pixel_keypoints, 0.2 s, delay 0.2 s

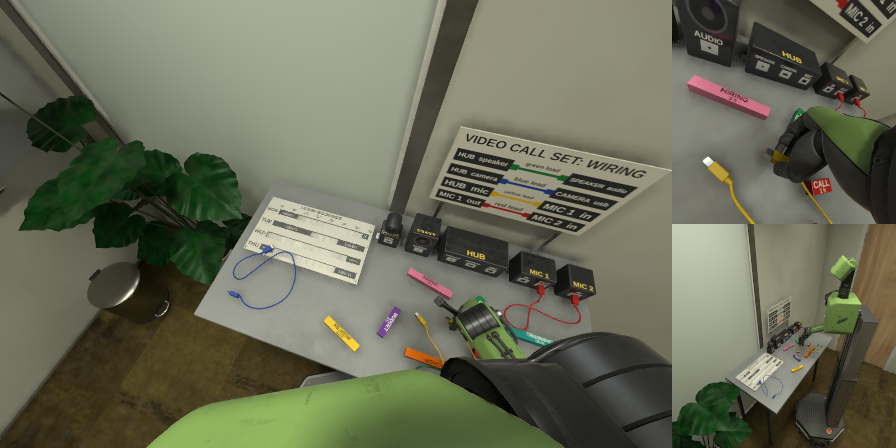R 331 276 782, -14 65 75, 74 -43 52, 12, tips 15 33 124, 24 60 125, 6 60 125, -10 42 57. Base. Head -9 57. Camera 845, 0 -54 -84

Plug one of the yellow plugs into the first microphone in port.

R640618495617649499620643492t502522492i499490497m499491496r500501499 E501500
